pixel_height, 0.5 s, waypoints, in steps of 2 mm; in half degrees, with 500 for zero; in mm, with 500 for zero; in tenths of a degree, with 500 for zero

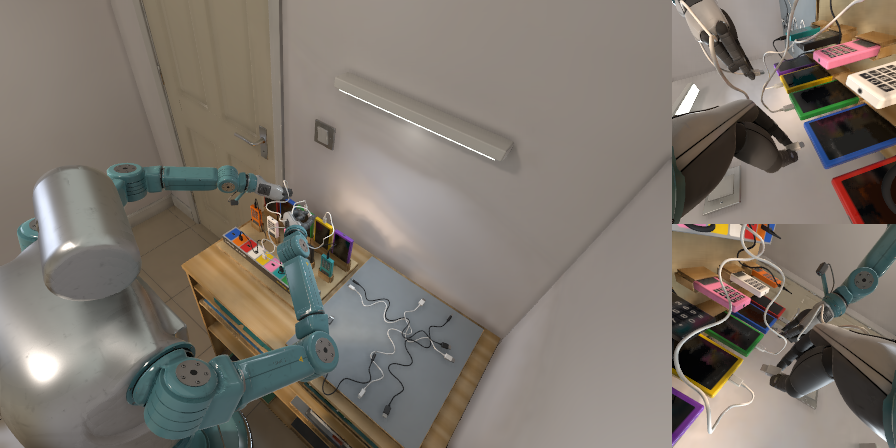R -15 803 820, 60 27 75, -78 0 63, 3, tips 15 34 124, 16 59 125, 6 45 63. L -97 831 964, 51 49 71, -84 9 54, 0, tips 15 -35 124, 17 -56 125, 6 -45 63. Base. Camera 1843, 6 71 70, 100 -9 0

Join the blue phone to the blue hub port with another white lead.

R308215520500500500497t504524490i505478490m500500500 L287191504500500500500t503475490i505526487m500500500 B500500500
